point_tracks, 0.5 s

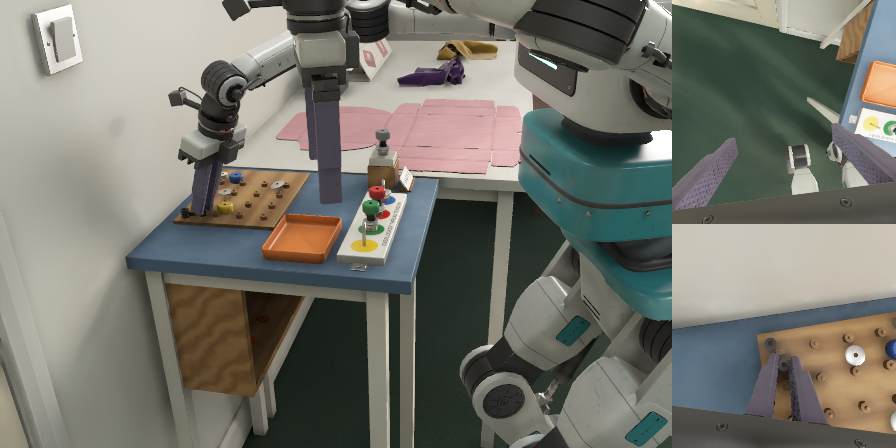R -254 -36 1285, -26 77 58, 51 -40 76, 15. L -14 -66 810, 4 89 45, -12 -44 89, 128. Base. Camera 561, -4 -89 -45
0: (210.9, 151.2, 1.215)
1: (195.2, 207.4, 1.271)
2: (207.5, 200.4, 1.298)
10: (317.7, 68.8, 0.756)
11: (317.2, 147.4, 0.876)
12: (330.2, 193.1, 0.744)
base: (0.000, 0.000, 0.000)

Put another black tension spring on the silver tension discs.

0: (212.4, 139.2, 1.204)
1: (197.3, 196.0, 1.262)
2: (208.8, 189.8, 1.286)
